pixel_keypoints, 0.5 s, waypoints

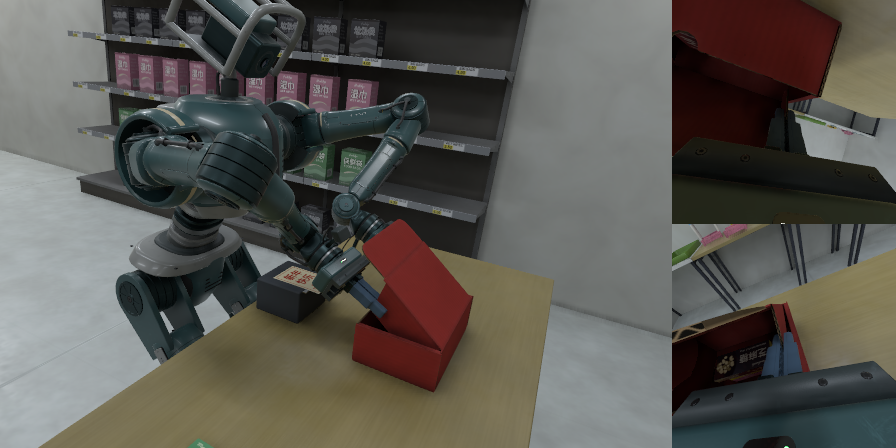R 81 152 831, 73 65 -24, -54 32 -78, 2. L 178 99 1008, 75 63 -18, 38 -18 91, 2. Base. Camera 534, 9 -94 -34

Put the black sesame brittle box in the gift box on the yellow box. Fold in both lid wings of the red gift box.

R496558504550615517537634491 L538513497580564493579567499 B500500500
